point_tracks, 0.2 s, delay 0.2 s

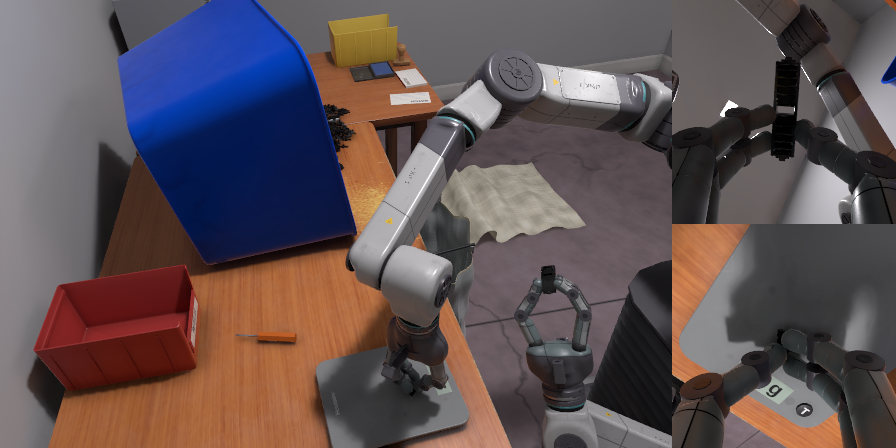R 127 253 806, 8 76 64, -83 -31 47, 0, tips 0 -6 144, 12 7 146, -12 6 146. L 321 96 758, -16 -99 -7, -89 11 44, 12, tips 0 15 145, 12 -14 146, -12 -14 146. Camera 1512, -8 -76 -64
0: (415.9, 334.4, 0.729)
1: (420.0, 383.8, 0.802)
2: (408.8, 378.0, 0.811)
3: (0.000, -0.006, 0.144)
4: (0.012, 0.007, 0.146)
5: (-0.012, 0.006, 0.146)
10: (559.0, 363.9, 0.766)
11: (537.4, 287.3, 0.765)
12: (560.2, 286.1, 0.751)
13: (0.000, 0.015, 0.145)
14: (0.012, -0.014, 0.146)
15: (-0.012, -0.014, 0.146)

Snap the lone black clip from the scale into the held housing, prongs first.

0: (419.8, 308.2, 0.705)
1: (425.7, 363.6, 0.774)
2: (413.9, 358.4, 0.783)
3: (0.000, 0.001, 0.141)
4: (0.012, 0.002, 0.143)
5: (-0.012, 0.001, 0.144)
10: (559.0, 363.7, 0.766)
11: (541.5, 287.0, 0.763)
12: (556.0, 286.2, 0.754)
13: (0.000, -0.010, 0.132)
14: (0.012, 0.005, 0.137)
15: (-0.012, 0.006, 0.137)
